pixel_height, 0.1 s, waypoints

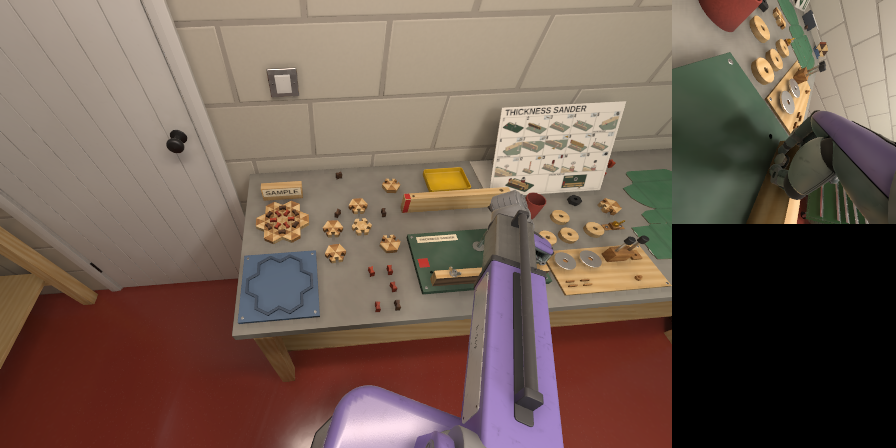R 546 785 448, 1 92 -39, 100 1 4, 1, tips 17 32 121, 17 65 122, 7 31 75, -7 28 65, -17 31 57. Base. Camera 831, 0 80 60, 100 0 0

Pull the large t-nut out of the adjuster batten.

R523264045504499453514t499491501i498509501m500503508r499501506l500501507 B500500500
